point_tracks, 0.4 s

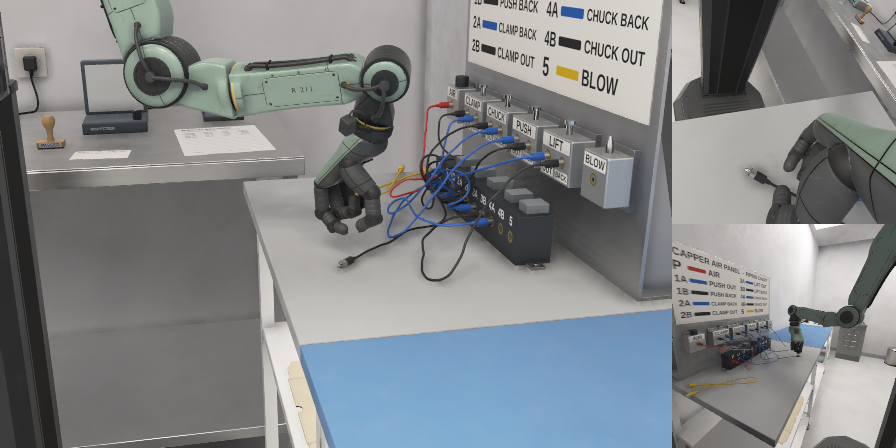R 31 15 1307, 24 96 13, -70 8 71, 10, tips 22 36 129, 23 78 131, 8 52 89, -14 48 80. Base. Camera 477, -1 -95 -32
0: (336.0, 159.6, 1.291)
1: (361.1, 231.9, 1.296)
2: (347.6, 233.2, 1.317)
3: (0.022, 0.036, 0.129)
4: (0.023, 0.078, 0.131)
5: (0.008, 0.052, 0.089)
6: (-0.014, 0.048, 0.080)
base: (0.000, 0.000, 0.000)

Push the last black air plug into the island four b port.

0: (335.6, 161.5, 1.290)
1: (360.6, 233.8, 1.296)
2: (347.2, 235.1, 1.317)
3: (0.021, 0.037, 0.129)
6: (-0.014, 0.049, 0.079)
